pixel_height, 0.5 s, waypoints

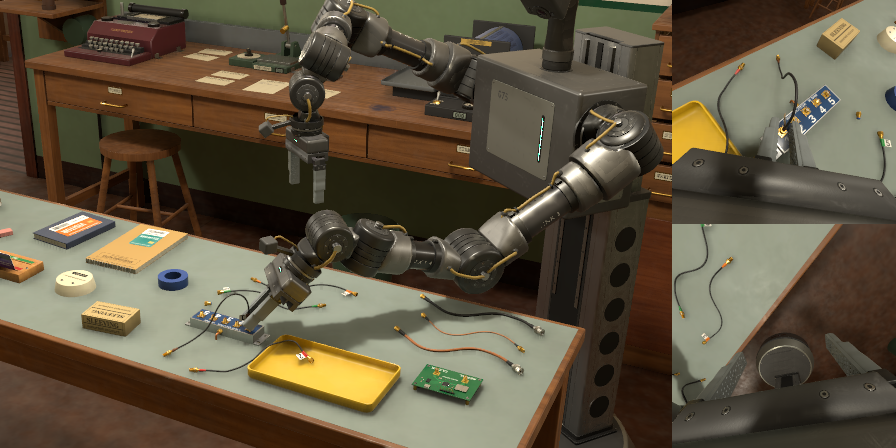R -50 697 1795, 0 100 0, -45 0 90, 110. L -139 809 1431, -67 73 -14, -22 -1 98, 15. Camera 849, 1 40 92, 100 -2 0

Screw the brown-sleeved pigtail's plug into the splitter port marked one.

R305186152 L248318039501406500500
